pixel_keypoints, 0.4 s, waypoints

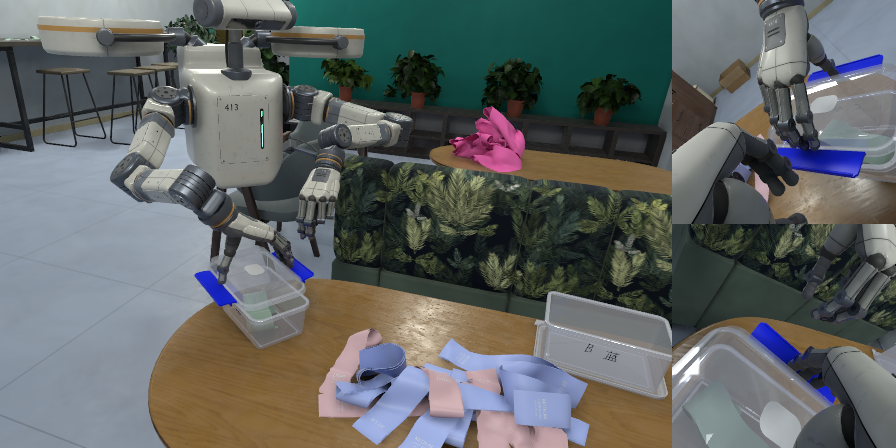R -160 91 926, 3 93 36, 80 -24 55, 96, tips 15 -22 118, 22 113 120, 4 113 122, -12 112 119, -28 104 102. L -57 15 1012, -8 97 23, 23 -21 95, 23, tips 15 -28 125, 23 -66 126, 6 -65 125, -10 -40 66, -21 -39 60. Camera 566, 4 -92 -39

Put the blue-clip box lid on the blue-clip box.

R418488507397586505448560507t497512503i500491503m500490502r501492502l500500500 L477427501476505504469512498t500500500i500500500m500500500r500500500l500500500
